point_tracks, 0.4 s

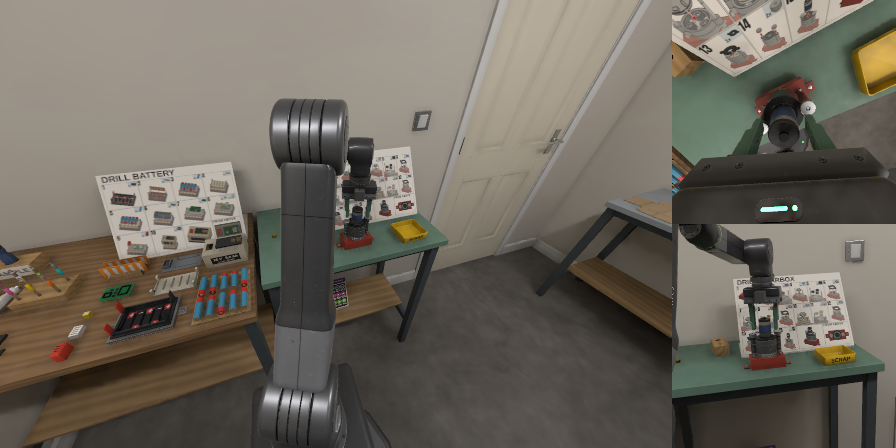R 76 -36 795, 0 81 59, 100 3 -4, 60. Base. Camera 1427, 0 -80 -59
0: (358.5, 182.1, 0.724)
1: (345.2, 212.6, 0.797)
2: (367.6, 213.3, 0.793)
base: (0.000, 0.000, 0.000)

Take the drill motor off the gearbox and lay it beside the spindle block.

0: (358.5, 181.9, 0.724)
1: (352.6, 212.7, 0.795)
2: (360.2, 212.9, 0.794)
